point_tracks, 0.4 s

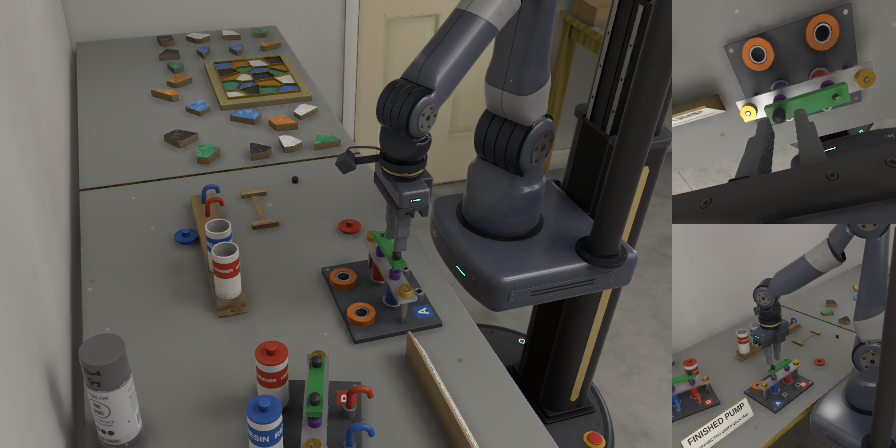R 95 22 1128, -2 82 58, -29 -56 78, 23. Base. Camera 808, 2 -82 -57
0: (401.0, 171.4, 1.058)
1: (400.5, 244.6, 1.111)
2: (390.7, 228.9, 1.145)
base: (0.000, 0.000, 0.000)

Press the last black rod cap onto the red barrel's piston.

0: (376.1, 146.4, 1.119)
1: (377.2, 217.7, 1.170)
2: (367.7, 202.2, 1.207)
